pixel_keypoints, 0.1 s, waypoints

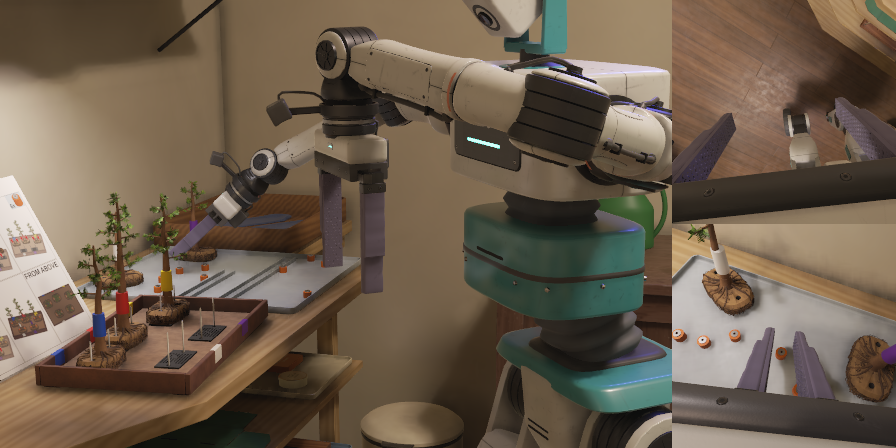R -320 55 2283, -73 65 21, 10 -20 97, 24. L 19 55 1357, 2 98 20, -33 -18 93, 128. Base. Camera 559, -2 -98 -20

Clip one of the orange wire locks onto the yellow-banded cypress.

R385500503342561502346553502 L512421500 B500500500
